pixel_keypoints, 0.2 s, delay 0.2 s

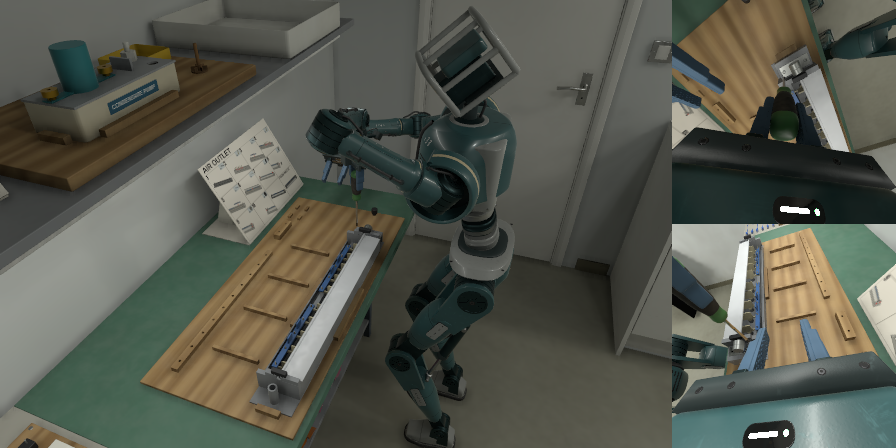R -12 -145 1608, -31 88 -36, -93 -19 32, 44. L 63 -124 1498, 3 81 58, 44 51 -74, 29. Base. Camera 1828, -3 -82 -58

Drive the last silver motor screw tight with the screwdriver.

R506387500 L519389502521443510517440494 B500500500
